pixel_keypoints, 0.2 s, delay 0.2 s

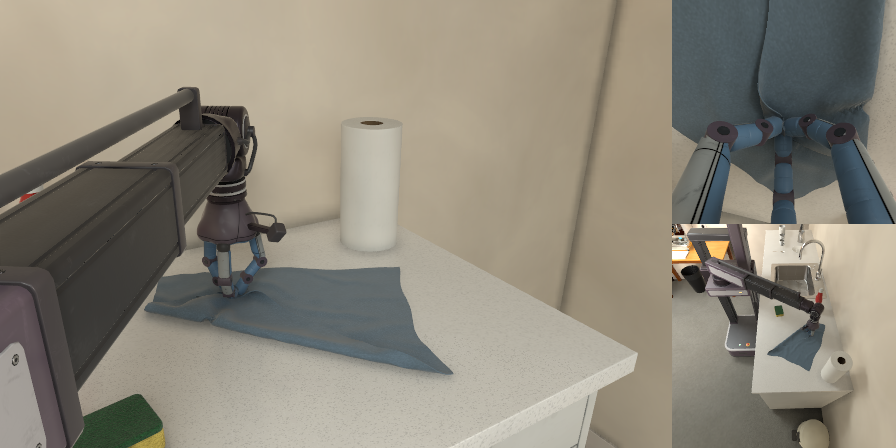R -159 101 830, 0 93 37, -88 18 -45, 1, tips 0 -9 143, 6 4 142, -7 4 142. Camera 1330, 1 -93 -37

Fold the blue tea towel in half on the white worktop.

R391488500411590508382601493t500484503i515509504m486509504
